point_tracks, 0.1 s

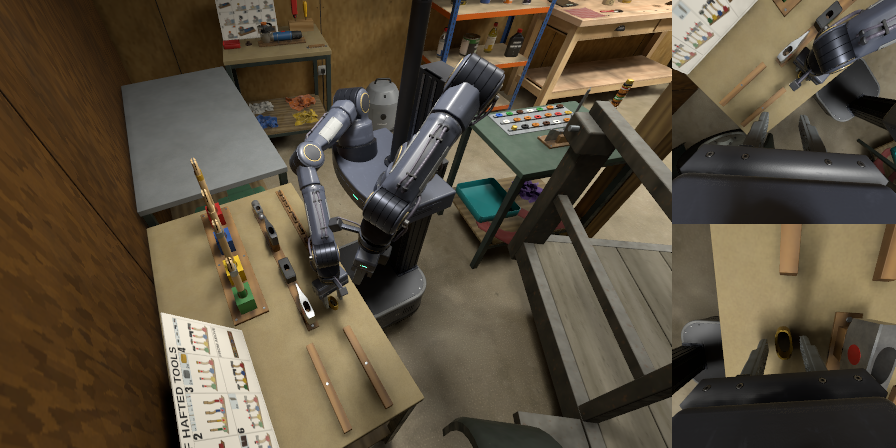R -10 258 1103, 9 75 66, -82 43 -38, 45. L 58 113 790, -16 62 77, 32 -71 63, 43. Base. Camera 1746, -1 -67 -74
0: (328.5, 276.5, 1.023)
1: (339.9, 294.2, 1.115)
2: (324.0, 304.2, 1.090)
10: (371.3, 241.3, 0.698)
11: (362.5, 259.6, 0.810)
12: (355.5, 280.4, 0.770)
base: (0.000, 0.000, 0.000)

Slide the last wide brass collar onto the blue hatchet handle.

0: (328.7, 277.1, 1.028)
1: (339.9, 294.7, 1.119)
2: (324.1, 304.7, 1.094)
10: (371.3, 241.2, 0.698)
11: (362.5, 259.5, 0.810)
12: (355.5, 280.3, 0.770)
